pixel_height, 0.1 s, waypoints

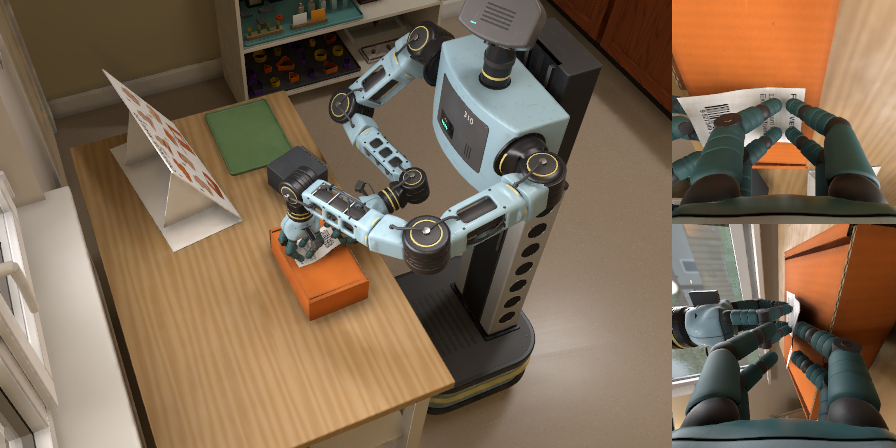R 15 1368 1097, -86 26 -44, 23 97 12, 17, tips 19 -15 131, 19 18 132, -19 16 131, -19 -15 131. L -62 1387 1059, -1 100 0, -89 -1 -46, 3, tips 19 9 131, 19 -10 131, -19 -10 131, -19 9 131. Base. Camera 1477, 1 77 63, 100 -1 0

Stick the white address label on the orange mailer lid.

R334231109500500500497t500500500i500497498m500500500r500499500 L300250085500502500505t500504502i500500500m500499500r500504501 B500500500
